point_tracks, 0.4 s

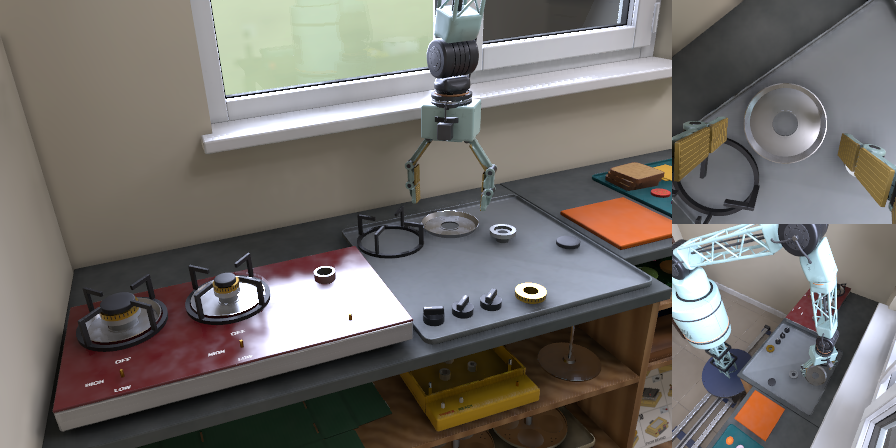R 272 -54 1412, 6 91 42, 91 12 -40, 152. Base. Camera 1409, -7 -90 -43
0: (449.3, 152.5, 1.362)
1: (413.8, 196.7, 1.446)
2: (484.6, 204.3, 1.378)
base: (0.000, 0.000, 0.000)

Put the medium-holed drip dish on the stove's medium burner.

0: (449.5, 156.3, 1.366)
1: (414.5, 199.9, 1.452)
2: (485.0, 207.5, 1.383)
